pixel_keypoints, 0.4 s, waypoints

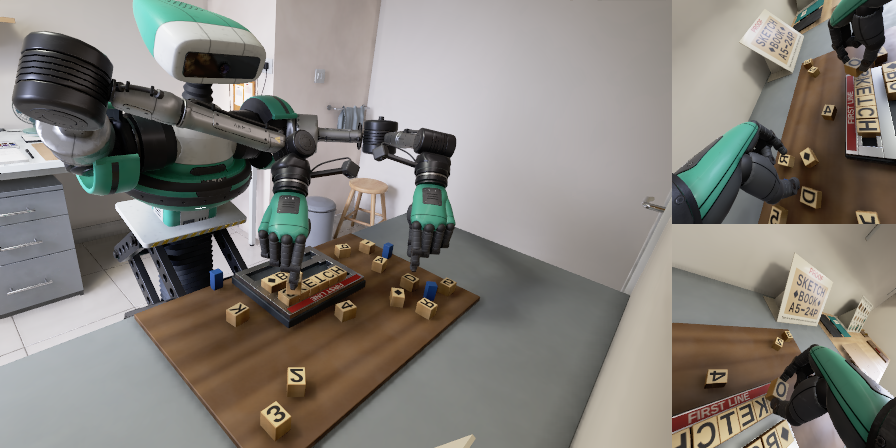R -69 87 625, -6 95 31, 1 31 -95, 13, tips 15 27 124, 15 66 125, 6 43 67, -10 40 59, -21 40 53. L 145 63 706, -10 91 40, 9 -40 91, 23, tips 16 -20 125, 15 -74 126, 6 -43 74, -10 -40 66, -21 -39 60. Base. Camera 429, 10 -91 -41

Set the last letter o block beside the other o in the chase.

R462452623463544597468548625t501517496i502484495m500501497r500501498l500501498 L588459499573539504577557497t500500500i500500500m500500500r500500500l500500500 B500500500
